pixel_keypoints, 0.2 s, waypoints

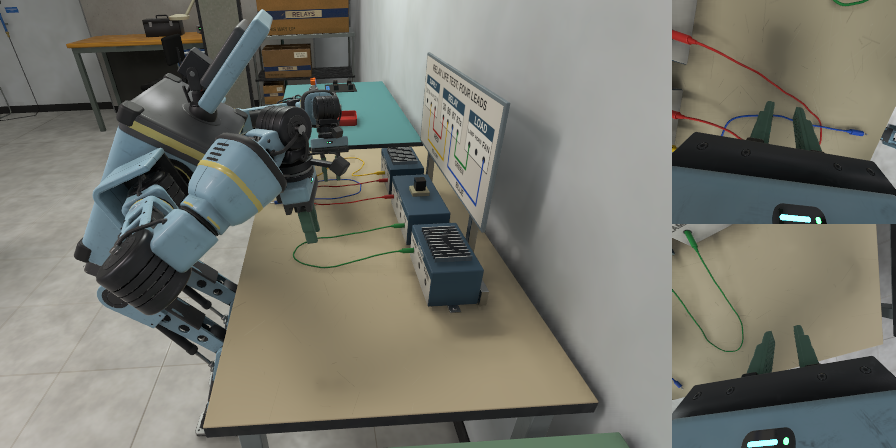R -45 14 767, 20 84 51, -6 53 -85, 28. L -12 -146 1240, 8 97 21, -99 10 -9, 28. Base. Camera 1467, -3 -85 -53

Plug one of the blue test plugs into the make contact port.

R460426500 L483373494474431502488433488 B500500500
